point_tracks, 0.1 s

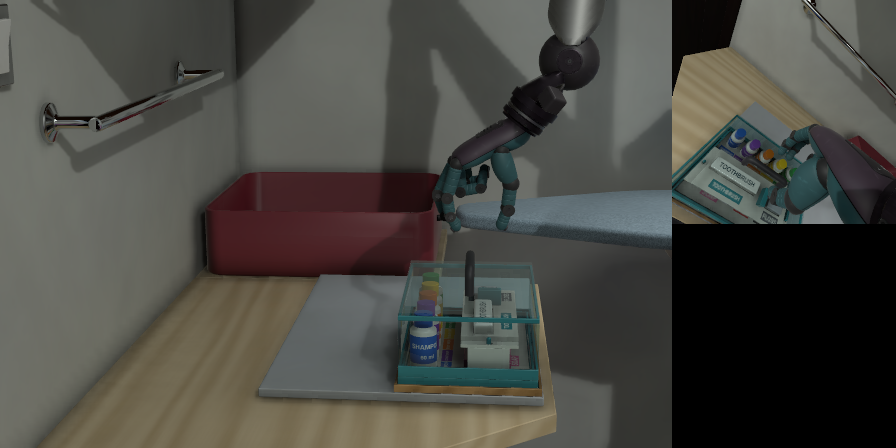R 187 -5 1475, 2 97 23, -99 -1 11, 45, tips 14 17 124, 23 77 126, 6 77 125, -10 40 63, -22 39 57. Base. Camera 541, -2 -97 -23
0: (478.1, 128.8, 1.448)
1: (502.3, 219.3, 1.472)
2: (452.4, 219.0, 1.479)
3: (0.014, 0.017, 0.124)
4: (0.023, 0.077, 0.126)
5: (0.006, 0.077, 0.125)
6: (-0.010, 0.040, 0.063)
7: (-0.022, 0.039, 0.057)
base: (0.000, 0.000, 0.000)

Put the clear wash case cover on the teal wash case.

0: (490.2, 108.7, 1.435)
1: (514.8, 200.3, 1.459)
2: (464.1, 200.3, 1.466)
3: (0.015, 0.017, 0.124)
4: (0.023, 0.076, 0.126)
6: (-0.010, 0.040, 0.065)
7: (-0.021, 0.039, 0.059)
